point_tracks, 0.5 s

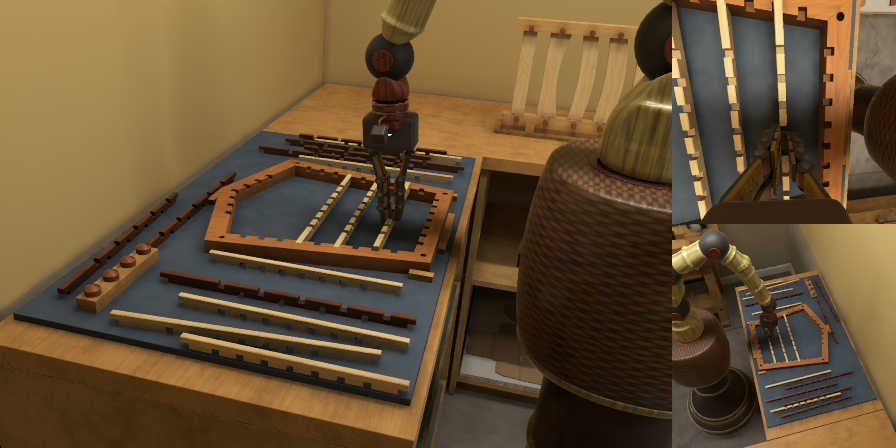R 103 -26 1204, 5 92 40, 96 6 -26, 9. Base. Camera 537, 4 -90 -42
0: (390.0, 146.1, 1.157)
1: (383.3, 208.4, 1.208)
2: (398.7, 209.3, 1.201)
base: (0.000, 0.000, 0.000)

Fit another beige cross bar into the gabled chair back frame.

0: (387.6, 147.1, 1.159)
1: (383.2, 209.2, 1.210)
2: (393.9, 209.9, 1.204)
